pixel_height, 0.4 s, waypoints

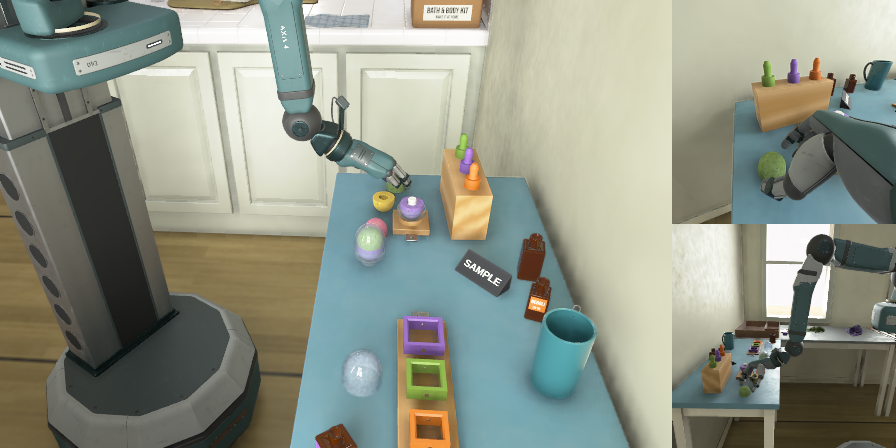R 110 587 1006, 45 76 47, 72 0 -69, 34, tips 15 13 124, 15 81 125, 7 44 74. Camera 617, -1 57 82, 100 2 0

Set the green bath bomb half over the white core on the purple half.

R395181016500499500499t500501500i500500500m500500500
